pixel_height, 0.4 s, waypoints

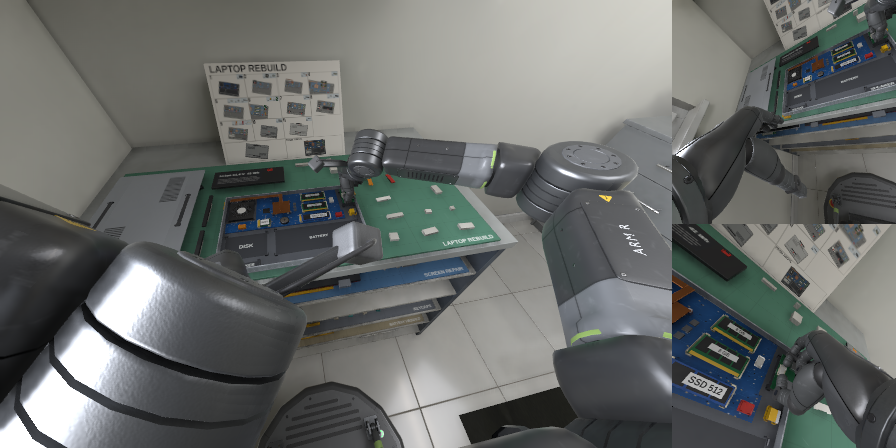R 36 427 490, 0 100 0, -17 0 99, 6, tips 18 32 106, 18 61 108, 6 45 63, -11 43 56, -22 41 51. L -102 287 106, 0 100 0, 60 0 -80, 96, tips 15 12 123, 21 -106 124, 4 -106 125, -13 -107 122, -28 -104 102. Base. Head -11 41. Camera 458, 2 75 67, 100 -2 0

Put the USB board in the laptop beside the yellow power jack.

R344197024501498500494t500503498i501495497m500499500r500500500l501499501 L249311171 B500500500
